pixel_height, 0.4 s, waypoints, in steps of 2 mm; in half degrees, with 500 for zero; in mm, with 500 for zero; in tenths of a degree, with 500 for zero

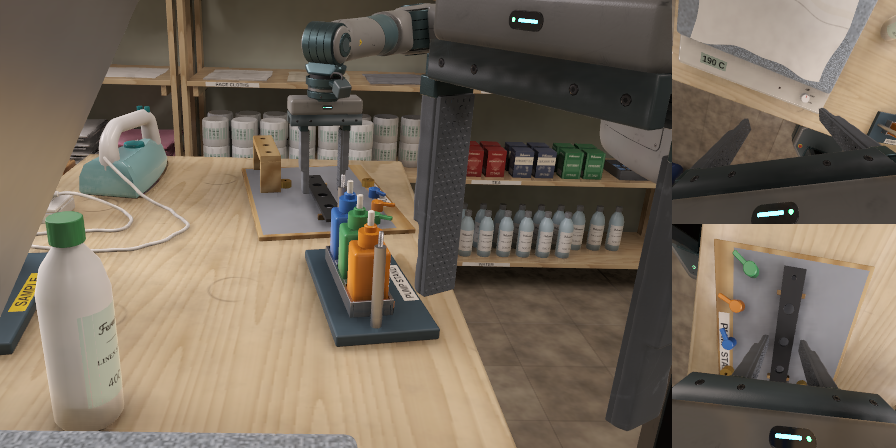R -14 375 1161, 0 100 0, -98 0 -20, 56. L 101 169 297, 0 100 0, -51 0 86, 128. Base. Camera 1278, 1 36 93, 100 -3 0

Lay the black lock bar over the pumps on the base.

R322194443500500500493 L519323555500501500500 B500500500
